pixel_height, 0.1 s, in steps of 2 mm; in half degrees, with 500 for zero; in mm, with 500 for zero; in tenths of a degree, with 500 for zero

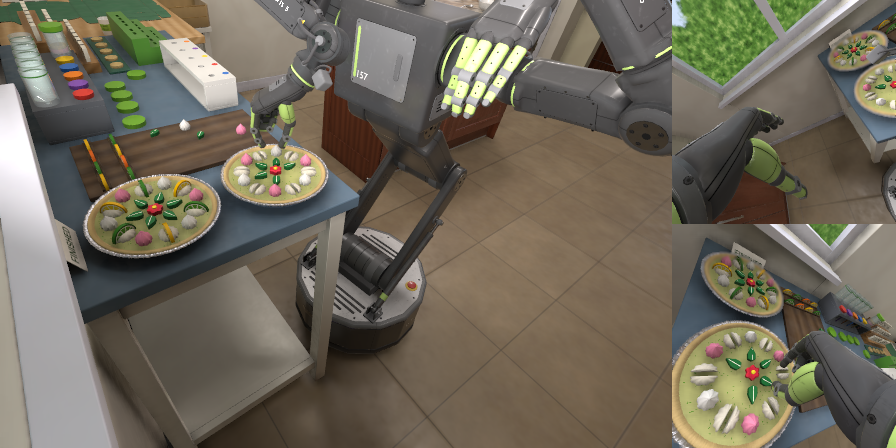R -102 398 675, -2 100 0, -99 -2 -11, 14, tips 15 27 124, 15 67 125, 6 44 74, -10 41 66, -21 39 59. L 211 194 505, 0 100 0, 69 0 73, 96, tips 15 12 123, 21 -106 124, 4 -106 125, -13 -107 122, -28 -104 102. Base. Camera 1339, 5 68 74, 100 -8 0

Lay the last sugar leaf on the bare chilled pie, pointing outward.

R257132475500503499501t500499500i500501500m500500499r500500499l500500500 L471091573500500500500
